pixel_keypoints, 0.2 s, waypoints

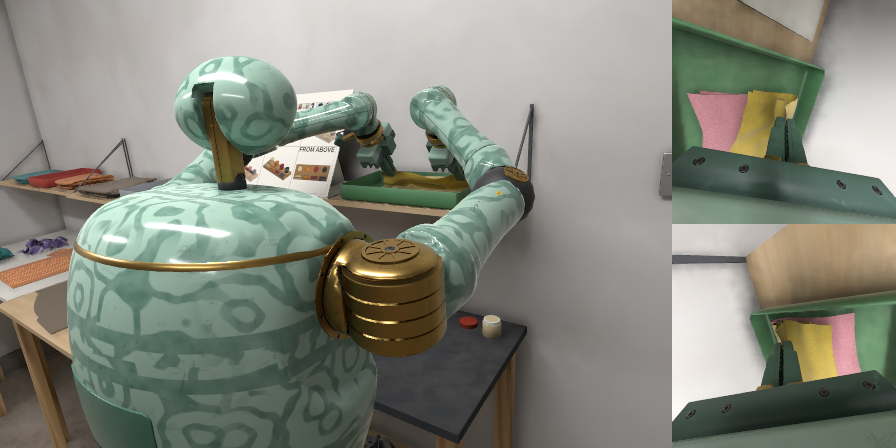R 290 -117 1034, 46 57 69, -43 81 -39, 2. L 141 -138 1149, 45 57 69, 42 -82 40, 2. Base. Camera 613, -9 -95 -28

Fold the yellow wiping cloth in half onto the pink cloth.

R610378508625427506623435508 L536378506555422505553428507 B500500500
